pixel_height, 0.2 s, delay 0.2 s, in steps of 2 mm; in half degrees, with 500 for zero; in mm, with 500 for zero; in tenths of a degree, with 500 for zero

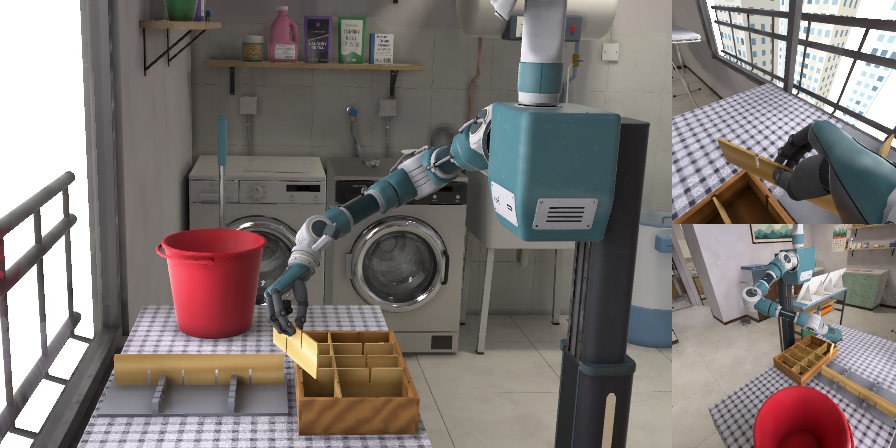R -67 590 1614, 25 84 -48, -85 -4 -52, 0, tips 16 41 123, 22 56 123, 5 55 123, -10 38 59, -21 37 55. Base. Camera 1502, 1 23 97, 100 -2 0

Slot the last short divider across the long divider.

R311328456499463499500t501514495i499492497m500493496r500500500l501500500 B500500500
